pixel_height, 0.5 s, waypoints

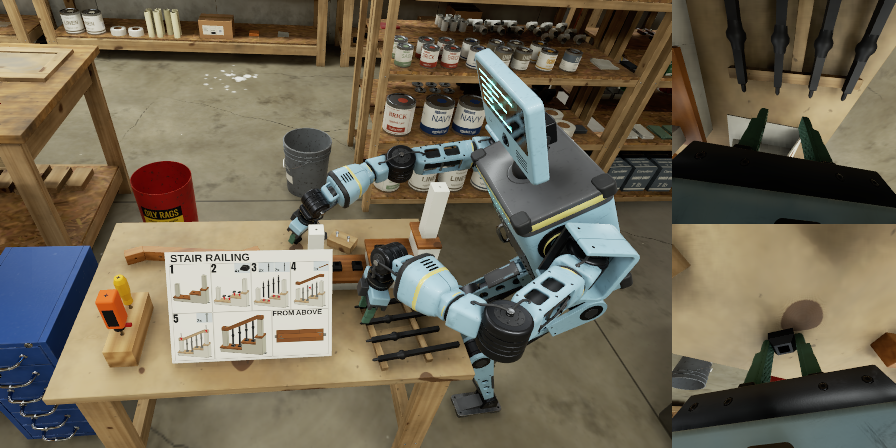R -73 1043 1108, -31 93 21, -57 0 -82, 31. L 143 959 737, -18 98 -3, 10 -1 -100, 44. Base. Camera 1058, 4 66 75, 100 -7 0

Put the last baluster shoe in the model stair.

R305225068498525500469 B500500500
